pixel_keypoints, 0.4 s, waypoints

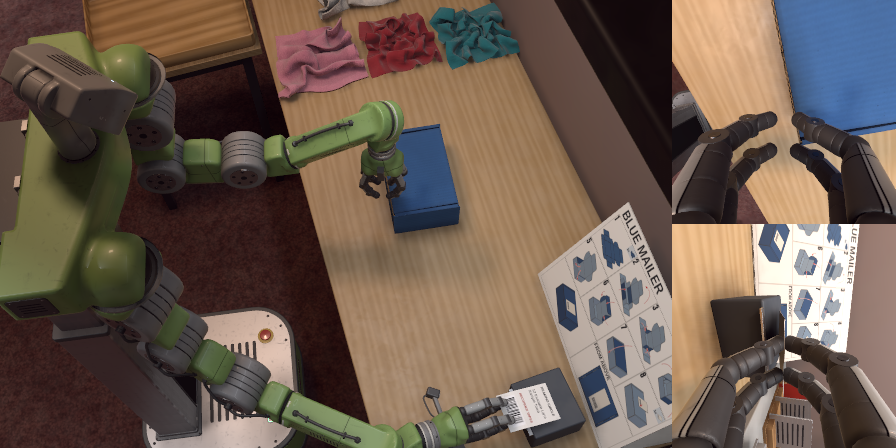R 331 374 1525, 95 -22 23, 8 -54 -84, 0, tips 19 -5 147, 18 7 147, -18 4 146, -18 -8 146. L 109 -84 1774, 8 49 87, 99 6 -12, 13, tips 18 15 147, 18 -15 147, -18 -15 147, -18 14 147. Base. Camera 2398, -9 -50 -86

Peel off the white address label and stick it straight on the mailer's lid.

R605800473659779478662773478t500509495i500485493m500487494r500514494 L545400500554445500537443500t500500500i500499500m500500500r500500500 B500500500
